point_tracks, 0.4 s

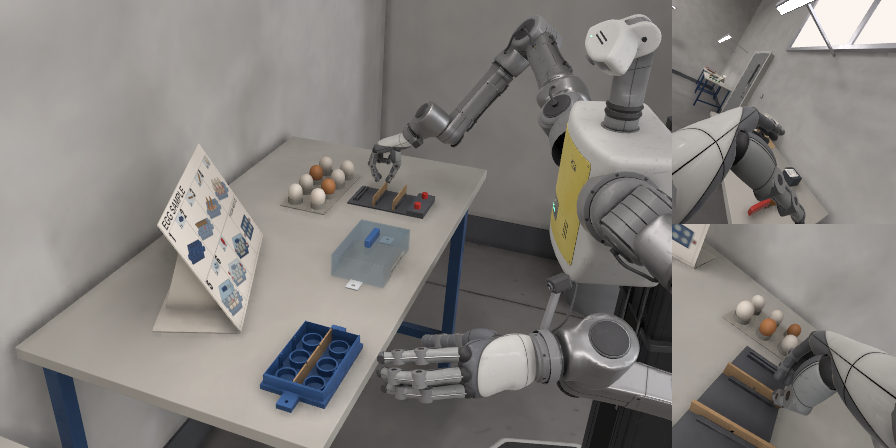R 139 -138 2061, -9 86 51, -92 -27 30, 14, tips 16 35 134, 26 65 135, 7 66 136, -11 44 71. L 94 158 882, -85 0 52, 52 -15 84, 104, tips 9 10 133, 25 -112 135, 7 -113 135, -11 -113 131. Base. Camera 936, 1 -88 -48
0: (387.5, 138.4, 2.000)
1: (387.8, 177.3, 2.056)
2: (377.0, 174.5, 2.066)
3: (0.016, 0.035, 0.134)
4: (0.026, 0.065, 0.135)
5: (0.007, 0.066, 0.136)
6: (-0.011, 0.044, 0.071)
10: (503.7, 357.7, 0.819)
11: (429.9, 334.6, 0.934)
12: (387.8, 364.4, 0.829)
13: (0.009, 0.010, 0.133)
14: (0.025, -0.112, 0.135)
15: (0.007, -0.113, 0.135)
16: (-0.011, -0.113, 0.131)
base: (0.000, 0.000, 0.000)

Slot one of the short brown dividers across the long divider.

0: (387.7, 144.9, 2.006)
1: (388.0, 183.6, 2.062)
2: (377.3, 180.6, 2.072)
3: (0.016, 0.036, 0.134)
6: (-0.011, 0.044, 0.070)
10: (503.8, 357.7, 0.819)
11: (430.0, 334.5, 0.934)
12: (388.0, 364.4, 0.829)
